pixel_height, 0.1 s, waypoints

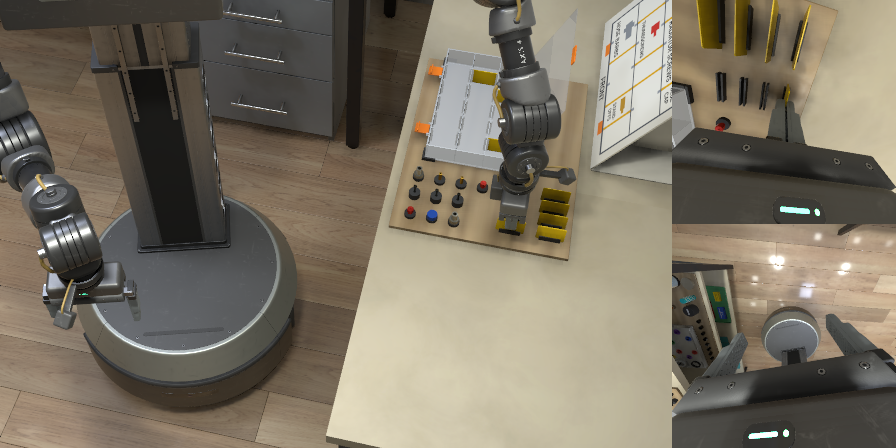R -375 1398 794, 0 100 0, -100 0 -8, 110. L 333 1510 1059, 5 100 -1, -22 0 -97, 1. Base. Camera 1554, 0 82 57, 100 -1 0

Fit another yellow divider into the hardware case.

R097314157 L513204084500500499499 B500500500
